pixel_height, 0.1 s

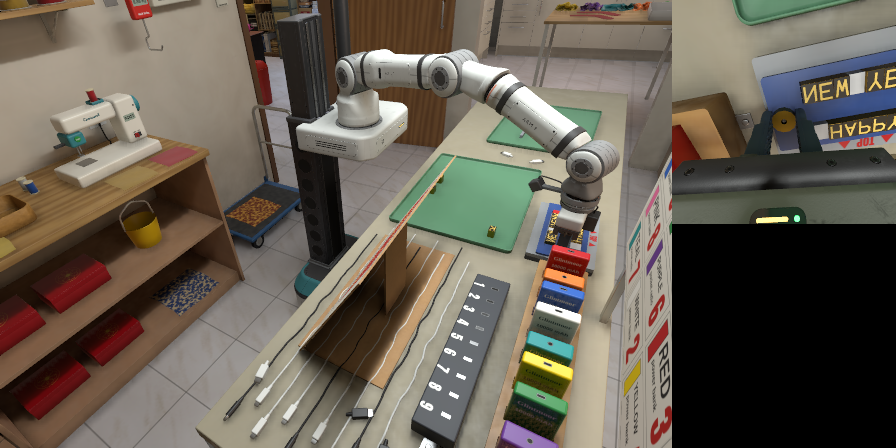R 468 603 657, 0 100 -1, 62 1 78, 25. Base. Camera 642, -5 59 80, 100 9 0

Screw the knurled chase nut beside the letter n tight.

R561248040500500500515 B500500500
